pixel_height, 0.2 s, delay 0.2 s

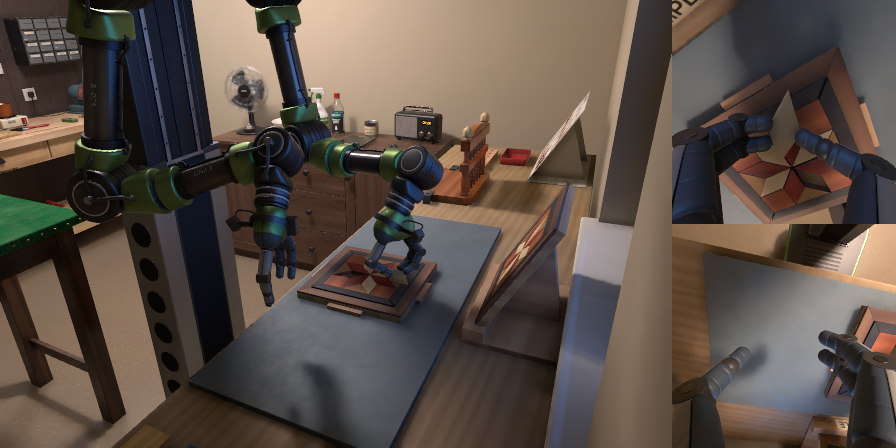R -127 438 757, -1 100 0, 21 0 98, 75, tips 0 -46 145, 12 46 147, -12 46 147. L 106 515 904, 4 100 -4, -89 2 -46, 21, tips 0 19 129, 12 -19 130, -12 -19 131. Base. Camera 581, -2 39 92, 100 5 0

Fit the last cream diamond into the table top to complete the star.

R276282143500500500499t500500500i500500500m500500500 L363267064503424506485t500494497i500503499m500505498 B500500500
